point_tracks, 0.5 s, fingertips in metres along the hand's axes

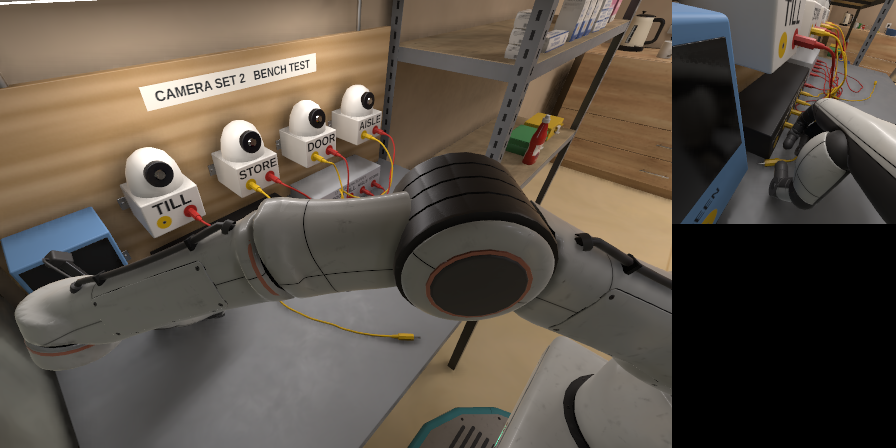R -298 159 640, -32 51 80, 66 -48 57, 12, tips 25 43 155, 25 90 156, 9 62 105, -14 57 94, -30 56 84. Base. Camera 1344, 0 -78 -63
0: (183.6, 279.9, 0.544)
1: (180.0, 306.9, 0.631)
2: (194.6, 297.1, 0.649)
3 thumb: (0.025, 0.043, 0.155)
4 index: (0.025, 0.090, 0.156)
5 middle: (0.009, 0.062, 0.105)
6 ring: (-0.014, 0.057, 0.094)
7 little: (-0.030, 0.056, 0.084)
base: (0.000, 0.000, 0.000)

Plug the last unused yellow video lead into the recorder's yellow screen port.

0: (177.9, 287.8, 0.556)
1: (174.7, 313.3, 0.643)
2: (189.2, 303.8, 0.661)
3 thumb: (0.024, 0.043, 0.156)
5 middle: (0.009, 0.062, 0.106)
